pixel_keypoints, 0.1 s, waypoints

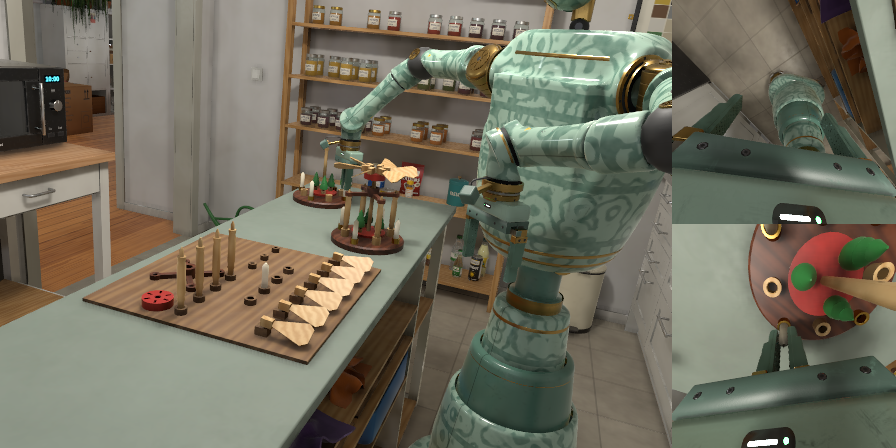R 32 -125 1839, -9 95 30, -41 -31 86, 12. L 274 68 1006, -9 95 31, -39 -31 87, 110. Base. Camera 504, 10 -95 -30

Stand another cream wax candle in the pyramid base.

R513388500510444502508441498 L662459500629536500674576500 B500500500
